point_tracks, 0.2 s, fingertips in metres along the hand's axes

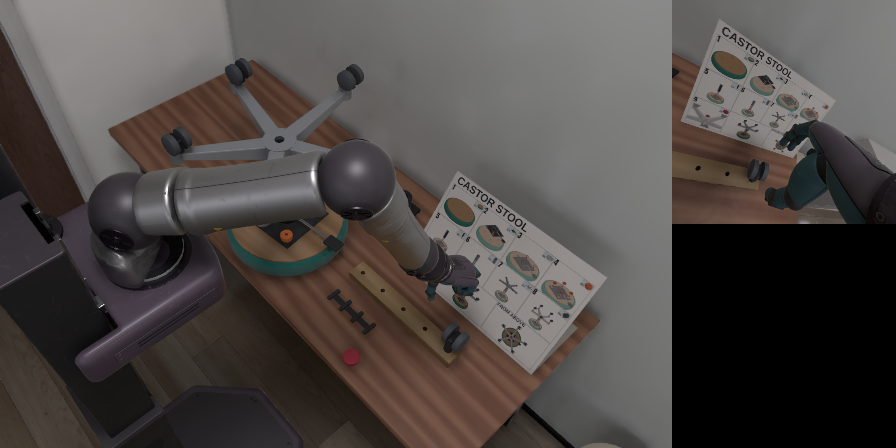R 239 139 1246, -1 64 77, 90 -33 28, 65, tips 15 7 124, 24 87 125, 6 87 125, -10 40 66, -22 39 59. Base. Camera 1307, 1 -64 -77
0: (456.5, 254.6, 1.153)
1: (429.8, 295.2, 1.233)
2: (463.5, 281.0, 1.258)
3 thumb: (0.015, 0.007, 0.124)
4 index: (0.024, 0.087, 0.125)
5 middle: (0.006, 0.087, 0.125)
6 ring: (-0.010, 0.040, 0.066)
7 little: (-0.022, 0.039, 0.059)
base: (0.000, 0.000, 0.000)

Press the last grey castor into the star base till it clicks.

0: (469.8, 279.9, 1.199)
1: (444.7, 318.7, 1.278)
2: (474.6, 301.4, 1.306)
7 little: (-0.021, 0.039, 0.059)
